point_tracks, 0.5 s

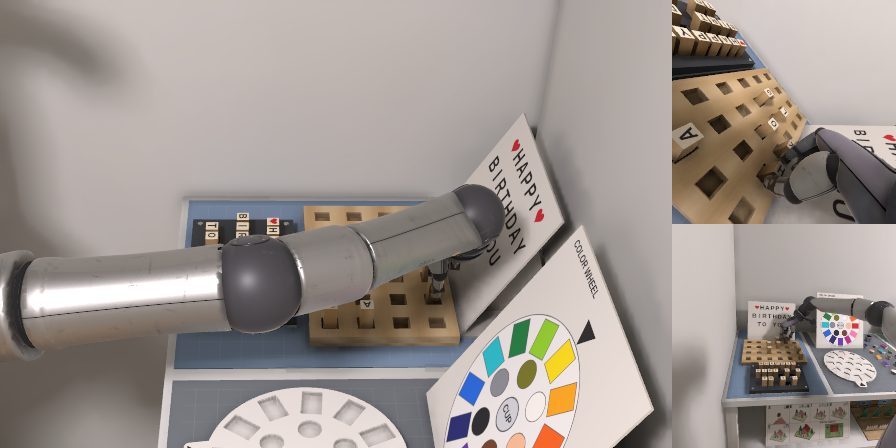R 123 75 1396, -4 80 60, -5 -60 80, 5, tips 13 26 105, 13 50 105, 6 37 60, -8 34 54. Base. Camera 927, 4 -80 -60
0: (443.6, 204.9, 1.325)
1: (435.2, 289.6, 1.386)
2: (432.7, 276.7, 1.406)
3: (0.013, 0.026, 0.105)
4: (0.013, 0.050, 0.105)
5: (0.006, 0.037, 0.060)
6: (-0.008, 0.034, 0.054)
base: (0.000, 0.000, 0.000)

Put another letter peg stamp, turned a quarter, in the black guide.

0: (440.3, 169.4, 1.296)
1: (432.0, 256.0, 1.359)
2: (429.1, 245.9, 1.375)
3: (0.014, 0.036, 0.103)
4: (0.014, 0.043, 0.104)
5: (0.006, 0.037, 0.057)
6: (-0.008, 0.034, 0.051)
base: (0.000, 0.000, 0.001)
